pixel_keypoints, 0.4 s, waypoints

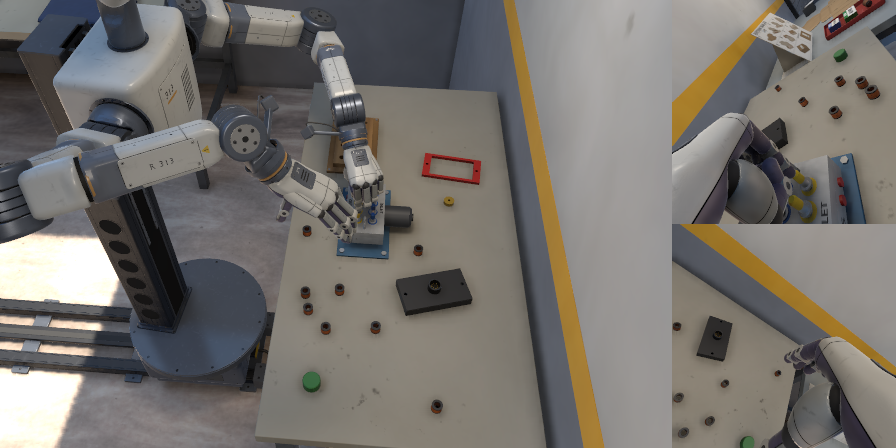R -35 -5 1003, 0 63 77, 99 13 -10, 96, tips 15 -12 123, 21 106 124, 4 106 125, -13 107 122, -28 104 102. L 53 -40 1382, 7 81 58, -25 -55 80, 0, tips 21 -44 80, 17 -51 125, 6 -44 74, -10 -40 66, -22 -39 59. Base. Camera 1144, 0 -63 -77

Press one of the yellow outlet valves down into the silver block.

R477419500 L519416514520478514523484514t500500500i501506498m500500501r500501501l500500500 B500500500
